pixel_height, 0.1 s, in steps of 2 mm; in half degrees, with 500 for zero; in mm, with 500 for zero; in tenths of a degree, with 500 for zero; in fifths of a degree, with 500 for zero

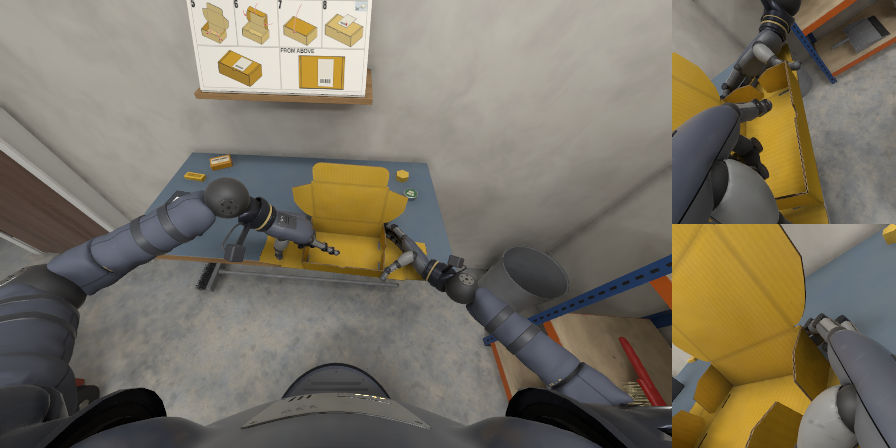R 115 543 337, -97 21 9, 8 -3 100, 96, tips 15 -37 106, 21 130 107, 4 130 108, -12 131 104, -28 120 88. L -83 483 284, 2 100 1, -99 2 -10, 79, tips 12 6 124, 24 -131 110, 6 -43 72, -10 -41 64, -21 -39 58. Base. Head 0 52. Camera 1433, 0 79 62, 100 0 0

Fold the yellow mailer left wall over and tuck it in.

R375251440494499505500t499500500i500499501m500501500r500500500l492498503 L284267469500486498499t500500499i500497497m500500500r500500499l500500499 E500500
